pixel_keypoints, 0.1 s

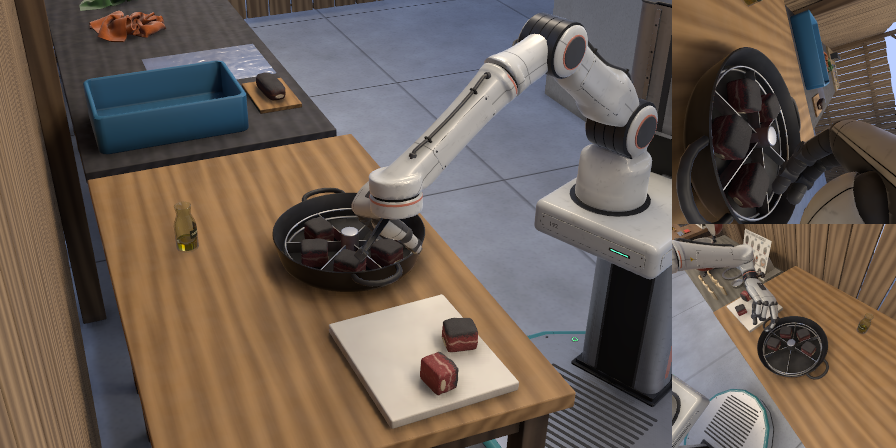R 126 25 1748, 47 47 74, -60 -45 66, 60, tips 21 26 177, 34 107 178, 9 107 178, -14 57 94, -31 55 85. Camera 1042, -2 -85 -52

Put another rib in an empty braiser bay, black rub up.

R550476482584546480562516480t500500500i500501500m500500500r500500500l500501500
